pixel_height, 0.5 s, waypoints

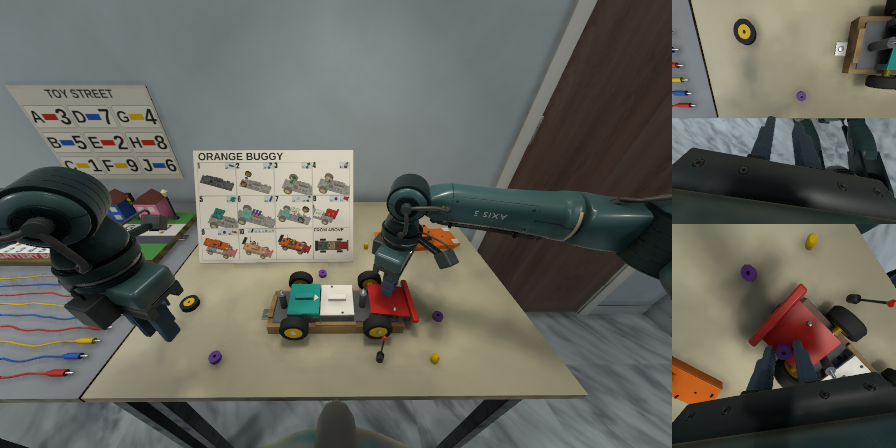R 115 377 315, 0 100 -1, -55 0 -83, 26. L -259 315 182, 1 100 0, 98 -1 -22, 25. Base. Head 0 35. Camera 444, 0 57 82, 100 0 0

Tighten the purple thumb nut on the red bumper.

R390284066500588500485 L159328128 B500500500 E501500
